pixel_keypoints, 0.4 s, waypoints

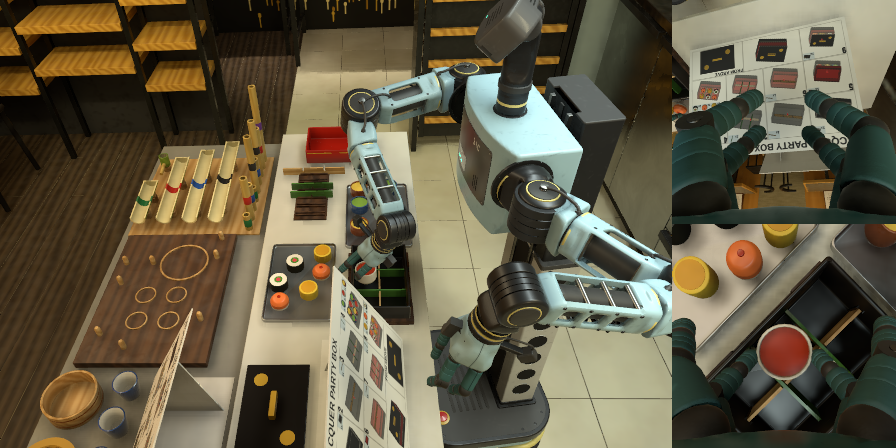R 69 100 1372, -28 42 86, 72 -50 48, 112, tips 18 -79 124, 19 80 124, -19 33 131, -19 -32 132. L 177 236 879, -29 64 71, -24 67 -70, 34, tips 19 25 131, 19 -25 131, -19 -25 131, -19 25 131. Base. Camera 1898, -5 -73 -68

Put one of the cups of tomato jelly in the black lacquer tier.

R543530502507579501544537501t500500500m500496500r500504500 L643660500606740498609693502t500500500i500500500m500500500r500500500 B500500500
